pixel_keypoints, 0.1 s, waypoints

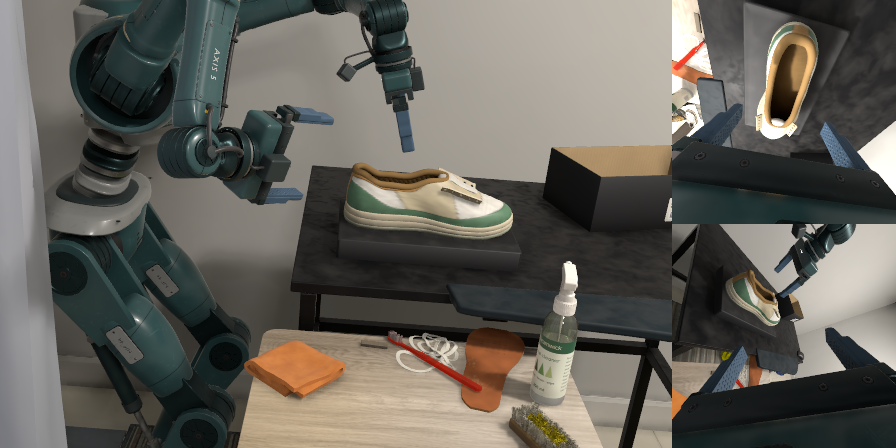R -40 -94 1137, 67 -4 74, 37 -85 -37, 110. L 123 -156 1418, 19 91 36, 3 -37 93, 110. Camera 662, 7 -92 -38

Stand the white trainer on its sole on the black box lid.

done
